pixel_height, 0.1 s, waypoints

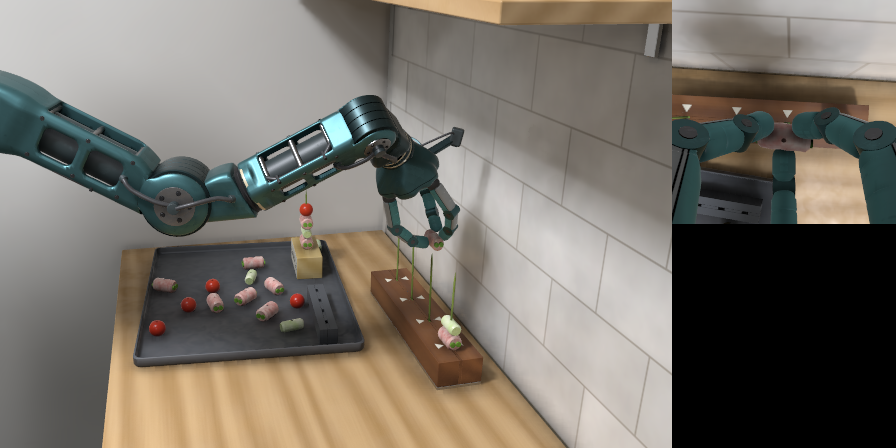R 155 388 1018, 44 88 17, -16 26 -95, 21, tips 0 -18 150, 14 8 150, -19 11 152. Base. Camera 587, 0 35 94, 100 -1 0

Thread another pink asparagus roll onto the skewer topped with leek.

R435233193501501500484t500500500i498499499m507496497 B500500500
